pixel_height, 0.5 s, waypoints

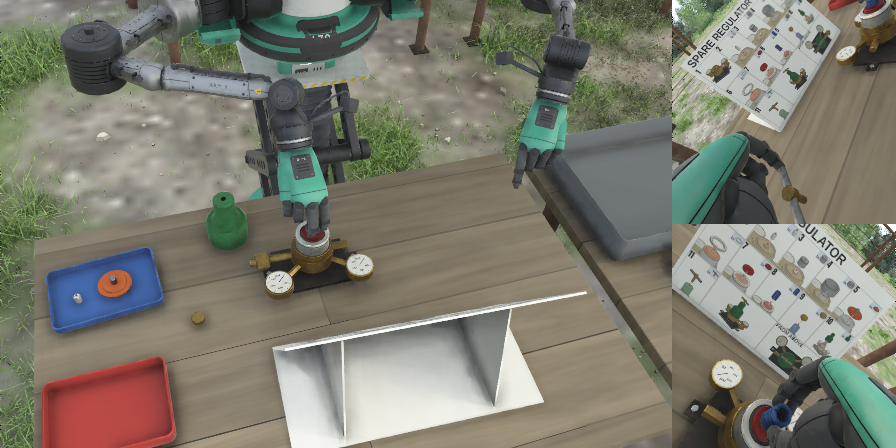R -8 842 718, 1 100 0, 28 0 -96, 17, tips 15 31 124, 24 64 125, 6 62 125, -10 40 59, -21 40 54. L 382 840 857, 0 100 1, 32 -1 95, 43, tips 15 -8 125, 15 -85 125, 6 -45 63, -10 -43 56, -22 -42 51. Base. Camera 982, 3 76 64, 100 -4 0

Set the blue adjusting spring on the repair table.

R324197161500500500485t500510497i499495499m500497499r499502497l500501498 L519167142500500500485t501487500i502512500m500500500r500500500l501501500 B500500500
